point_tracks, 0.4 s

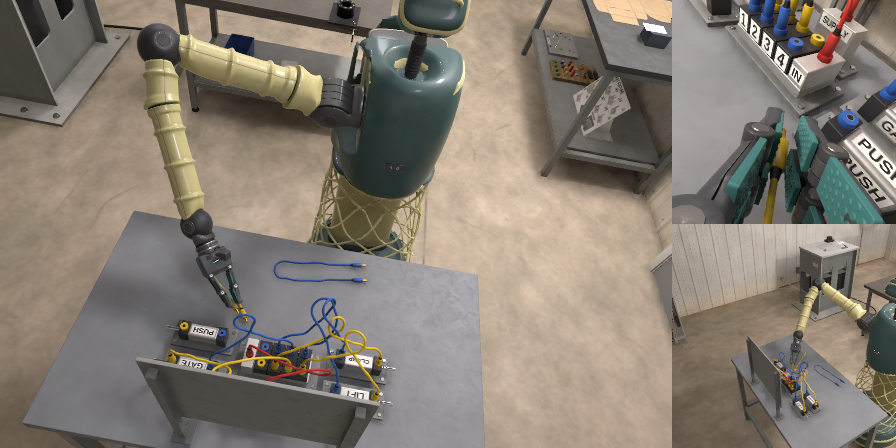R -290 211 1349, 41 91 8, -81 40 -43, 13. Base. Camera 1299, 11 -60 -79
0: (212.8, 259.7, 1.340)
1: (236.5, 295.7, 1.356)
2: (225.7, 301.3, 1.342)
base: (0.000, 0.000, 0.000)

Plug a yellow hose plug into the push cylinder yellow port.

0: (210.5, 249.0, 1.327)
1: (234.6, 282.3, 1.371)
2: (226.6, 287.8, 1.357)
